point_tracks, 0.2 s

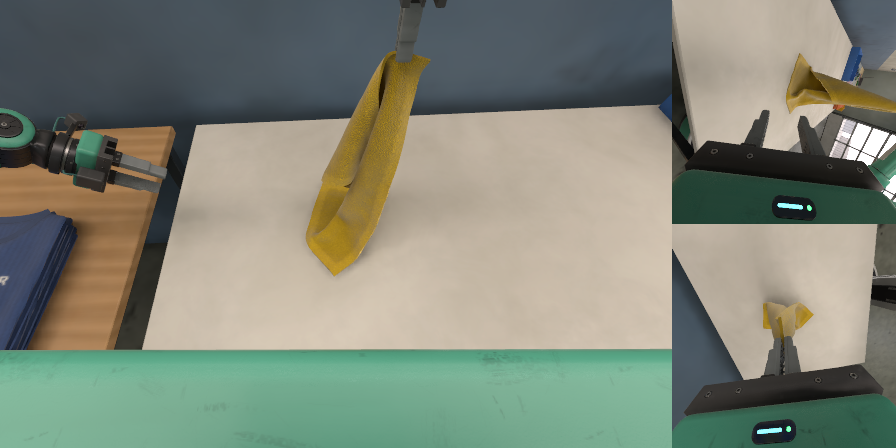R 90 -231 428, 0 54 84, 1 84 -54, 3. L -346 -85 622, 79 22 57, 60 -43 -67, 43. Base. Head 0 57. Camera 665, 0 -54 -84
0: (424.0, -70.2, 0.327)
1: (402.0, 43.5, 0.434)
2: (404.1, 53.0, 0.421)
10: (77.2, 157.4, 0.553)
11: (158.9, 169.8, 0.601)
12: (151.3, 187.0, 0.643)
base: (0.000, 0.000, 0.000)
head: (-0.002, 1.000)

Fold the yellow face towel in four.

0: (424.1, -69.7, 0.327)
1: (402.0, 43.2, 0.435)
2: (404.4, 53.7, 0.421)
10: (77.1, 157.4, 0.554)
11: (158.8, 169.8, 0.601)
12: (151.2, 187.0, 0.643)
